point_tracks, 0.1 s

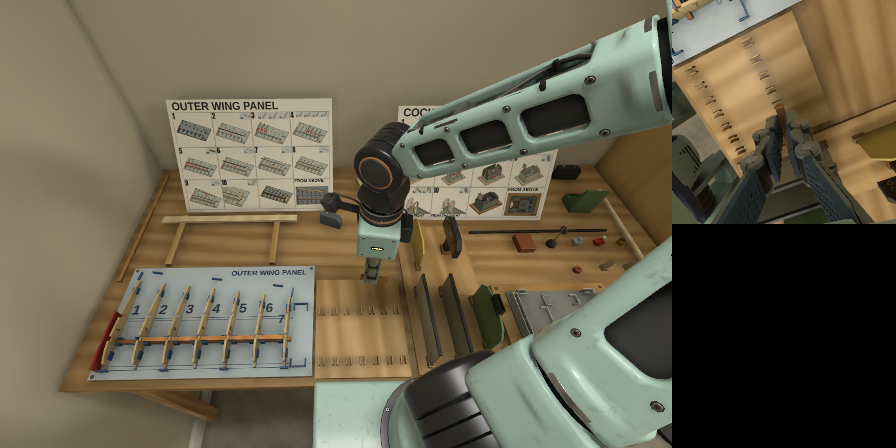R 68 93 602, 1 62 78, 14 -78 61, 7. Base. Head -1 52. Camera 1537, 0 -62 -78
0: (376.0, 234.4, 0.508)
1: (369.9, 277.4, 0.594)
2: (370.8, 265.3, 0.610)
base: (0.000, 0.000, 0.000)
head: (-0.010, 0.899)

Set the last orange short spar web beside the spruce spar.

0: (344.1, 243.3, 0.507)
1: (342.3, 283.5, 0.595)
2: (343.4, 274.3, 0.607)
